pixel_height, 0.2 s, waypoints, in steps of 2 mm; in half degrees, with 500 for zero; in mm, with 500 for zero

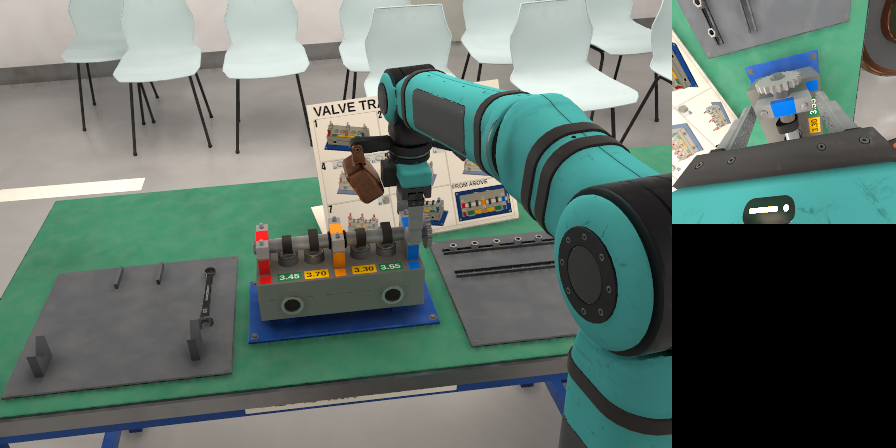R 97 556 890, 0 100 0, 11 0 -99, 84. Camera 1500, -3 53 85, 100 5 0

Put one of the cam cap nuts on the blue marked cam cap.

R408207485501503500500
